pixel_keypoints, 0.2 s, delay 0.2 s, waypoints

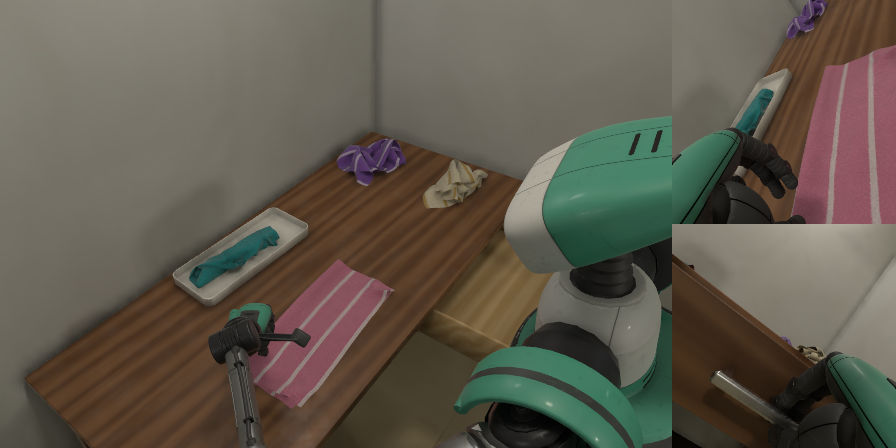R 632 235 1305, -55 28 79, -57 -81 -12, 0, tips 15 41 124, 24 55 126, 6 52 124, -10 43 56, -22 42 51. L -139 232 1036, 2 66 75, 1 75 -66, 22, tips 15 -28 124, 24 -66 125, 6 -66 126, -10 -40 66, -21 -39 60. Base. Camera 1708, -4 -78 -62

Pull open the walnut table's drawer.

R808634490762649491758639491t506539477i494477489m499485491r500500500l500500500 L420627499428691497430658501t500500500i500499500m500500500r500500500l500499499 B500499500
